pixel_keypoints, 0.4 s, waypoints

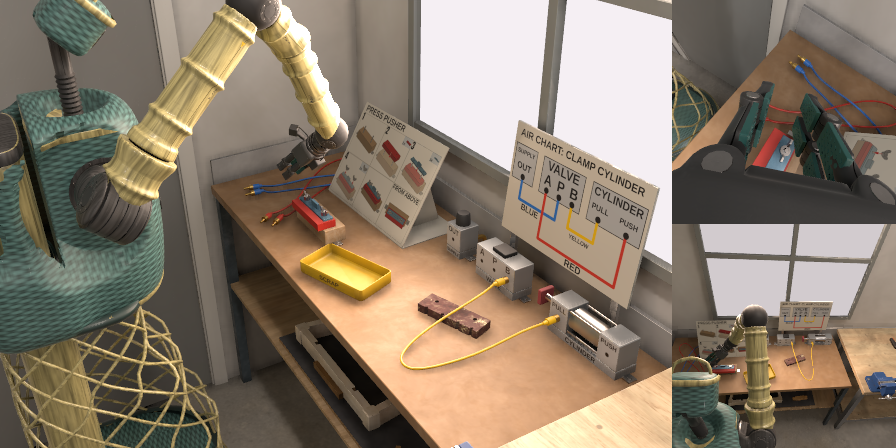R -127 -161 2176, -50 33 80, 70 -39 60, 34. Camera 1109, -5 -87 -49

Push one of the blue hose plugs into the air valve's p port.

R466369551436410534443398539
